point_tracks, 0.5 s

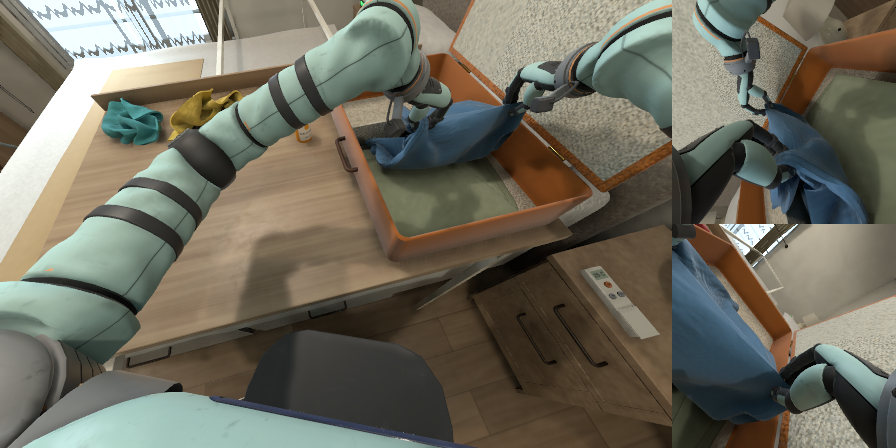R 352 -228 447, 17 30 94, -13 -94 33, 4, tips 14 35 102, 17 51 105, 4 51 105. L 160 -183 426, 7 22 97, -96 29 0, 2, tips 11 -35 103, 16 -49 105, 4 -51 104. Base. Head 9 49. Camera 425, -3 -50 -86
0: (557.0, 46.1, 0.335)
1: (513.9, 113.3, 0.443)
2: (509.2, 104.2, 0.451)
3: (0.014, 0.035, 0.102)
4: (0.017, 0.051, 0.105)
5: (0.004, 0.051, 0.105)
10: (444.6, 70.9, 0.309)
11: (413.5, 128.4, 0.426)
12: (424.7, 125.0, 0.426)
13: (0.011, -0.035, 0.103)
14: (0.016, -0.049, 0.105)
15: (0.004, -0.051, 0.104)
base: (0.000, 0.000, 0.000)
head: (0.149, 0.850)

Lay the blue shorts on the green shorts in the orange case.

0: (559.3, 62.1, 0.338)
1: (515.9, 125.1, 0.446)
2: (511.8, 117.3, 0.453)
3: (0.015, 0.048, 0.097)
4: (0.017, 0.038, 0.100)
5: (0.003, 0.047, 0.103)
10: (447.5, 87.7, 0.314)
11: (416.0, 141.8, 0.429)
12: (426.0, 138.9, 0.429)
13: (0.015, -0.050, 0.096)
14: (0.016, -0.037, 0.100)
15: (0.003, -0.047, 0.102)
base: (0.000, 0.000, -0.001)
